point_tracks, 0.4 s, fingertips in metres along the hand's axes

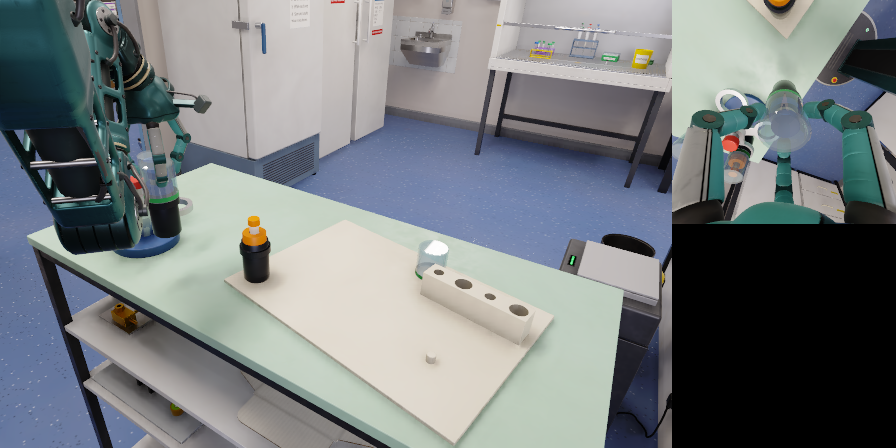R -305 -89 783, -3 88 48, -55 38 -74, 50, tips 0 -32 151, 29 17 151, -30 17 151. Base. Camera 528, 3 -88 -48
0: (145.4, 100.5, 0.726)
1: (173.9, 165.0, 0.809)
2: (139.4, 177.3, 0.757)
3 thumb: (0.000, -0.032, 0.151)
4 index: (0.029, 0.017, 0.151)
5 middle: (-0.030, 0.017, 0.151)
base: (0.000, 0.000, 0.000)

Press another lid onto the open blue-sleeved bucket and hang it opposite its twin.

0: (101.8, 85.0, 0.753)
1: (127.9, 149.5, 0.833)
2: (103.1, 159.0, 0.788)
3 thumb: (0.000, -0.006, 0.139)
4 index: (-0.007, -0.002, 0.131)
5 middle: (0.006, -0.003, 0.130)
